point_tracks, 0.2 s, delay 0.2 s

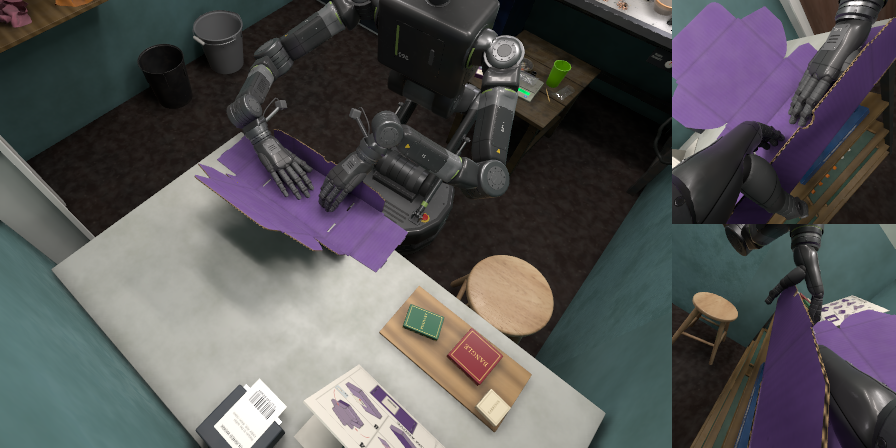R -134 -123 1206, 14 66 74, 65 50 -57, 30, tips 56 104 74, 27 143 97, 4 154 101, -18 144 98, -39 121 88. L 11 -83 1127, -6 53 84, 84 -43 33, 93, tips 16 7 124, 21 -101 125, 4 -101 125, -13 -102 122, -28 -101 104. Base. Camera 1804, 2 -50 -86
0: (277.7, 145.9, 1.118)
1: (282.6, 175.7, 1.220)
2: (293.0, 183.5, 1.192)
3: (0.056, 0.104, 0.074)
4: (0.027, 0.143, 0.097)
5: (0.004, 0.154, 0.101)
6: (-0.018, 0.144, 0.098)
7: (-0.039, 0.121, 0.088)
10: (342.6, 162.1, 1.026)
11: (356.6, 183.2, 1.146)
12: (320.9, 200.4, 1.108)
13: (0.016, 0.007, 0.124)
14: (0.021, -0.101, 0.125)
15: (0.004, -0.101, 0.125)
16: (-0.013, -0.102, 0.122)
17: (-0.028, -0.101, 0.104)
base: (0.000, 0.000, 0.000)

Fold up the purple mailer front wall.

0: (278.3, 148.6, 1.123)
1: (283.7, 177.7, 1.225)
2: (291.2, 183.5, 1.206)
4: (0.027, 0.142, 0.099)
5: (0.006, 0.136, 0.117)
6: (-0.017, 0.142, 0.101)
7: (-0.040, 0.123, 0.085)
10: (341.1, 167.1, 1.037)
11: (356.6, 186.0, 1.156)
12: (321.7, 203.8, 1.124)
13: (0.016, 0.004, 0.125)
14: (0.021, -0.102, 0.126)
15: (0.005, -0.102, 0.127)
